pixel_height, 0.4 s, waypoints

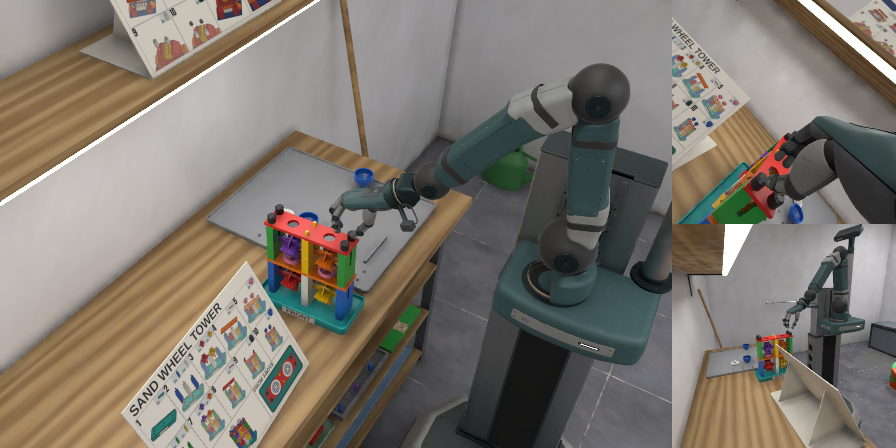R 56 1034 1161, -27 96 8, -92 -28 29, 21, tips 15 29 124, 21 65 126, 4 65 125. Base. Camera 1332, 2 66 75, 100 -3 0

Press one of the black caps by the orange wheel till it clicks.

R346229298499501499518t554552469i504573477m500567494 B500500500
